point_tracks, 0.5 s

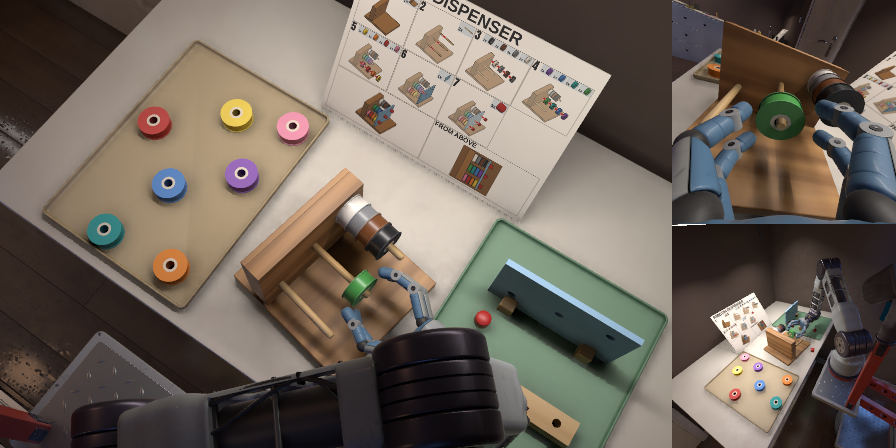R 55 111 1063, -65 -65 40, 67 -74 -10, 65, tips 19 -41 146, 18 40 146, -18 41 146, -18 -41 146. Base. Camera 1124, -1 -37 -93
0: (425.5, 351.7, 1.016)
1: (352.1, 315.5, 1.068)
2: (389.2, 275.4, 1.059)
3: (0.019, -0.041, 0.146)
4: (0.018, 0.040, 0.146)
5: (-0.018, 0.041, 0.146)
6: (-0.018, -0.041, 0.146)
base: (0.000, 0.000, 0.000)

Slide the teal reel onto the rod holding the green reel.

0: (449.5, 340.4, 0.908)
1: (373.1, 298.4, 0.976)
2: (419.5, 259.6, 0.978)
3: (0.019, -0.042, 0.146)
4: (0.018, 0.041, 0.146)
6: (-0.018, -0.042, 0.146)
